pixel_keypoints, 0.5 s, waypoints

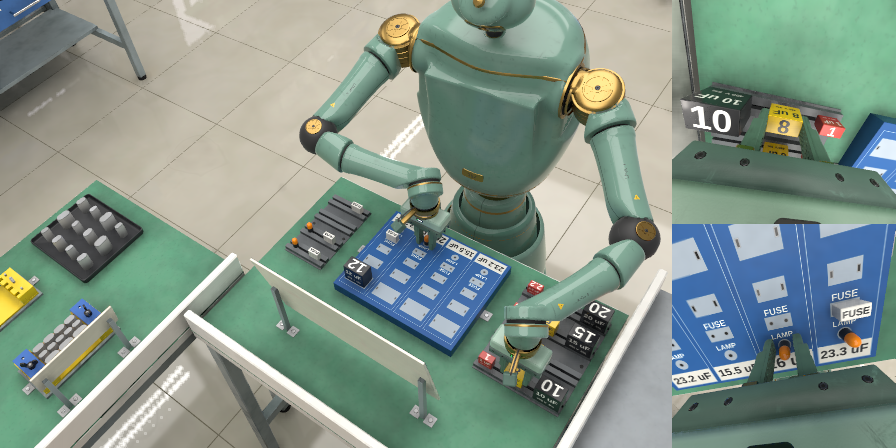R 222 43 1620, 13 63 76, -79 -41 47, 25. L 375 310 1371, 12 63 77, -78 -42 46, 41. Base. Camera 1333, -12 -63 -76

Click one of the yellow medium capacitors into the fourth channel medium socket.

R582450476 L677646476660682476683701479 B500500500
